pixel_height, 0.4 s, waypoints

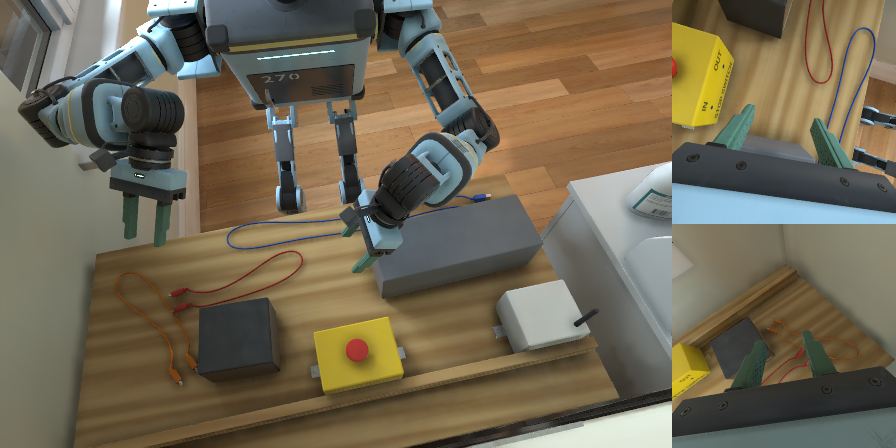R -364 597 345, -22 69 -69, -96 -3 28, 46. L -10 726 372, -47 88 -12, -23 0 97, 72. Base. Camera 869, -5 86 51, 100 6 0

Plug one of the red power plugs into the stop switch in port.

R162281132506548495500 L352249142 B500500500
